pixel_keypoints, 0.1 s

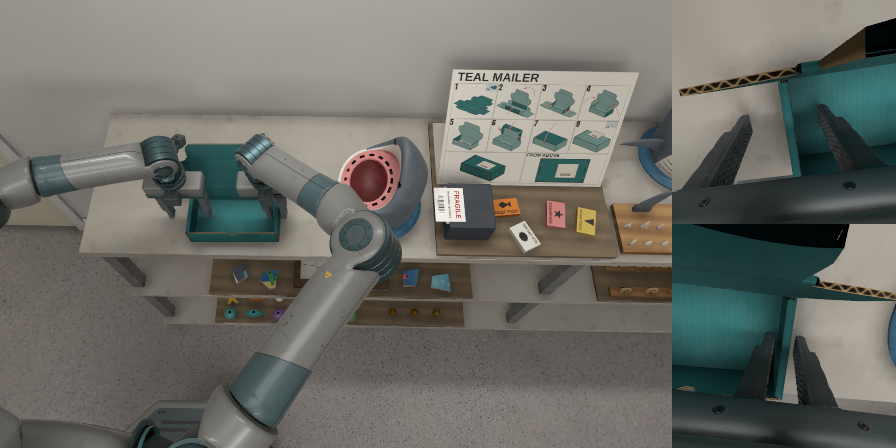R -145 -27 1324, 6 43 90, 100 -1 -6, 24. L -362 -29 1334, 0 42 91, 100 0 0, 80. Base. Camera 1230, 0 -42 -91

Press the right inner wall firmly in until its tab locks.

R420442495431478495448475489 L336450509369484508327484508 B500500500
